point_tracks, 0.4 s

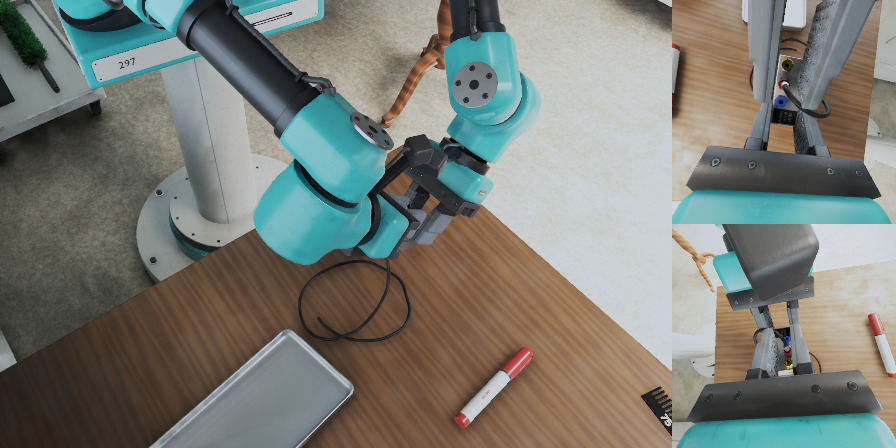R 82 -8 806, 60 2 80, 64 60 -49, 18. L 102 3 860, -53 80 28, -64 -60 49, 29. Camera 1562, 0 -61 -79
0: (344.5, 213.5, 0.710)
1: (391.9, 207.2, 0.815)
2: (413.1, 225.6, 0.797)
10: (468.3, 148.3, 0.827)
11: (400.9, 213.8, 0.872)
12: (427.2, 236.5, 0.848)

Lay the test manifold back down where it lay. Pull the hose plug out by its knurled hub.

0: (348.3, 213.8, 0.716)
1: (394.8, 207.6, 0.821)
2: (416.0, 225.8, 0.803)
10: (468.4, 148.2, 0.826)
11: (408.5, 220.1, 0.865)
12: (419.4, 229.5, 0.855)
